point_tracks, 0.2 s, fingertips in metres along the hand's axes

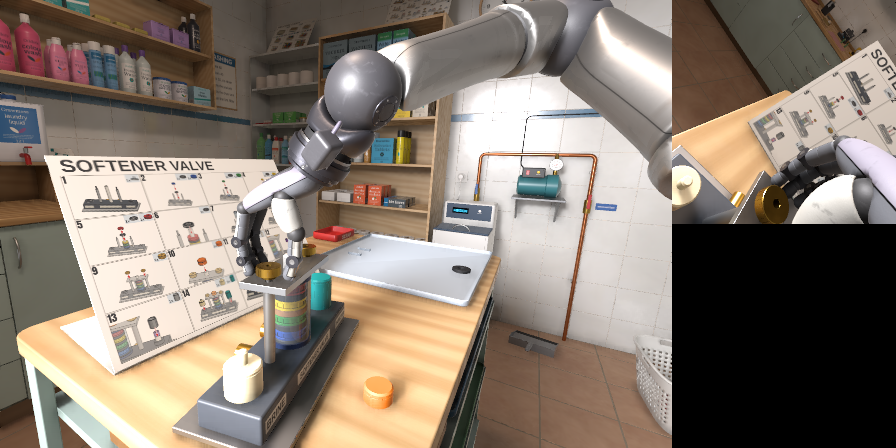R -72 47 357, -1 98 19, -92 -9 37, 35, tips 13 15 105, 17 63 106, 3 63 106, -11 64 102. Base. Camera 271, 3 -98 -19
0: (265.6, 153.5, 0.334)
1: (290.8, 269.7, 0.347)
2: (247.5, 262.9, 0.368)
3 thumb: (0.013, 0.015, 0.105)
4 index: (0.017, 0.063, 0.106)
5 middle: (0.003, 0.063, 0.106)
6 ring: (-0.011, 0.064, 0.102)
base: (0.000, 0.000, 0.000)

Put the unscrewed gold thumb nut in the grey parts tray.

0: (266.0, 153.1, 0.335)
1: (278.5, 273.0, 0.336)
2: (258.1, 258.8, 0.381)
5 middle: (0.004, 0.064, 0.105)
